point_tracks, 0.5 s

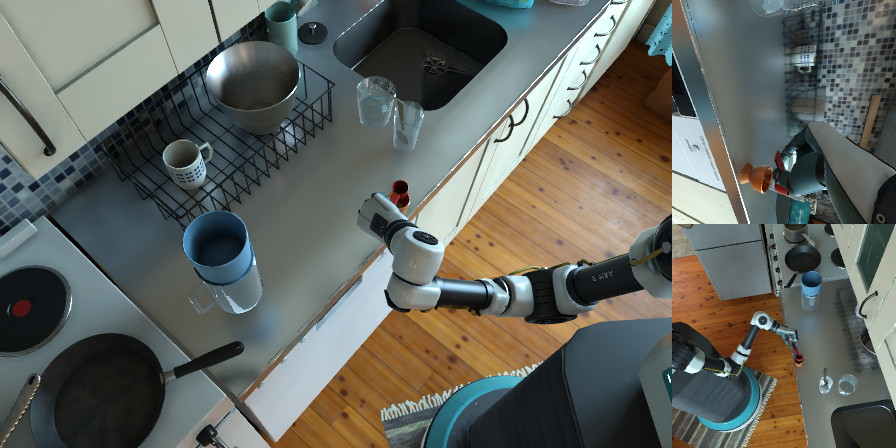R 102 -20 1129, 33 -24 91, -90 -38 22, 3, tips 15 35 124, 16 61 126, 7 45 63, -10 43 56, -22 42 51. Camera 1972, -1 -48 -88
0: (369.4, 228.0, 1.019)
1: (390.5, 215.5, 1.126)
2: (380.2, 211.3, 1.131)
3: (0.015, 0.035, 0.124)
4: (0.016, 0.061, 0.126)
5: (0.007, 0.045, 0.063)
6: (-0.010, 0.043, 0.056)
7: (-0.022, 0.042, 0.051)

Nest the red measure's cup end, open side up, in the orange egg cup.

0: (369.3, 228.2, 1.021)
1: (390.2, 215.9, 1.129)
2: (381.2, 212.2, 1.133)
3: (0.016, 0.040, 0.123)
4: (0.016, 0.056, 0.125)
5: (0.007, 0.044, 0.067)
6: (-0.010, 0.042, 0.060)
7: (-0.021, 0.041, 0.054)
